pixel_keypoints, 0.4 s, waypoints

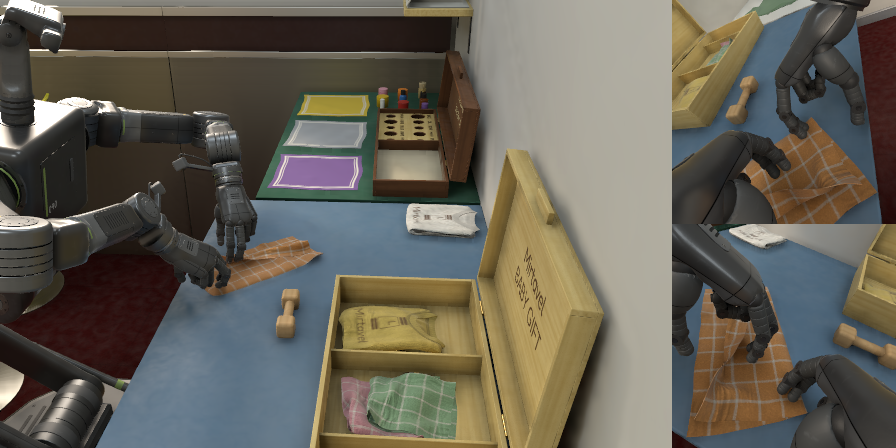R -280 113 1355, -9 67 74, 100 7 6, 61, tips 15 9 125, 24 84 125, 6 85 126, -10 41 66, -22 39 59. L -239 54 1435, -15 89 44, -48 -45 76, 60, tips 15 -9 124, 24 -84 126, 6 -84 126, -10 -40 66, -22 -39 60. Base. Camera 1561, -1 -88 -47

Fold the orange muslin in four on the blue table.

R362530504344583504386587504t500500500i500501500m500500500r500500500l500500499 L395461500386523498396547502t500500501i500499499m500500500r500500500l500500500 B500500500
